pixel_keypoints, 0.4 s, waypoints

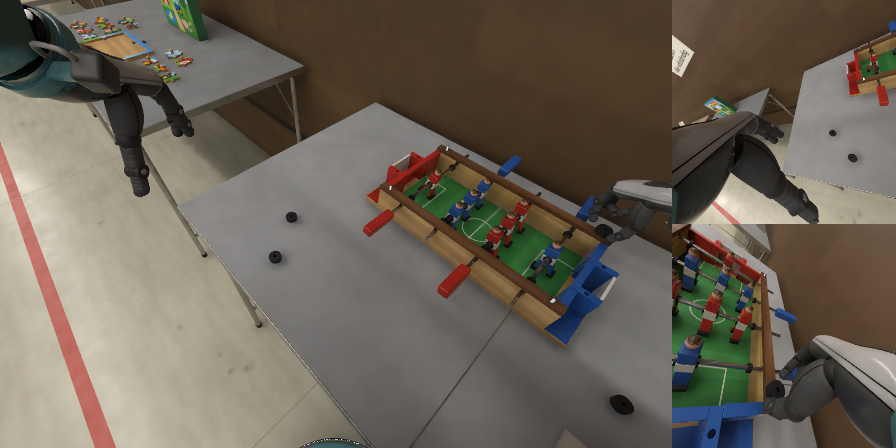R 522 4 588, 1 64 77, -12 -76 63, 22, tips 16 21 124, 15 71 125, 6 44 74. L -214 -87 376, 0 65 76, -8 76 -65, 96, tips 15 12 123, 21 -106 124, 4 -106 125. Base. Camera 554, 0 -63 -77

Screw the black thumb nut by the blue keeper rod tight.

R814432501775508509755492494t497504500i500500500m500500500 L274238501 B500501500
